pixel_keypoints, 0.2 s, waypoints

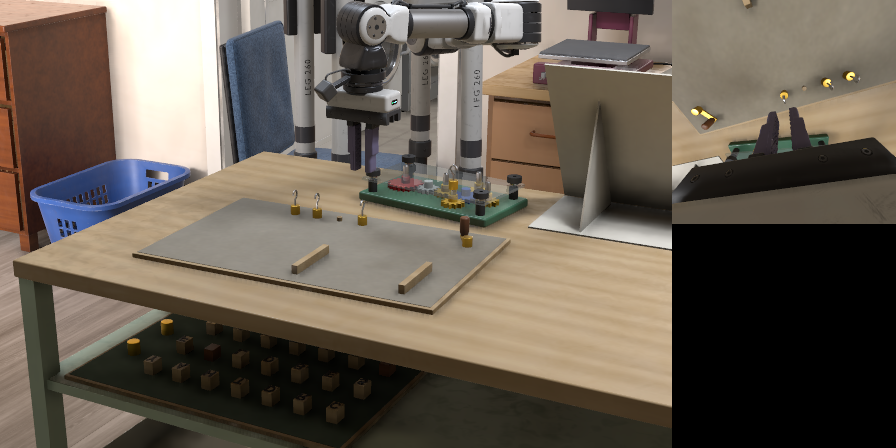R 44 -98 1804, 1 95 33, -85 -16 50, 16. Base. Camera 604, -1 -95 -32

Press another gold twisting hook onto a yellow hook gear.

R526327505535437506515433504 B500500500
